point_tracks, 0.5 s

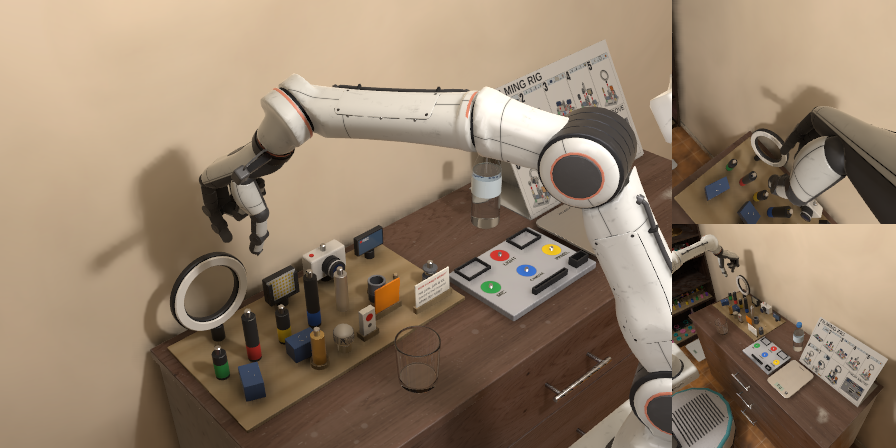R -159 23 1388, 7 83 55, -80 -28 53, 25, tips 21 34 177, 22 99 178, 9 62 105, -14 57 94, -30 56 85. Base. Camera 1862, -7 -83 -55
0: (229.3, 174.9, 1.322)
1: (249.5, 241.0, 1.376)
2: (229.5, 233.1, 1.400)
3: (0.021, 0.034, 0.177)
4: (0.022, 0.099, 0.178)
5: (0.009, 0.062, 0.105)
6: (-0.014, 0.057, 0.094)
7: (-0.030, 0.056, 0.085)
base: (0.000, 0.000, 0.000)

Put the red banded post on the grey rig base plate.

0: (230.9, 207.3, 1.362)
1: (250.5, 270.3, 1.416)
2: (230.8, 262.2, 1.440)
3: (0.022, 0.034, 0.177)
7: (-0.029, 0.056, 0.085)
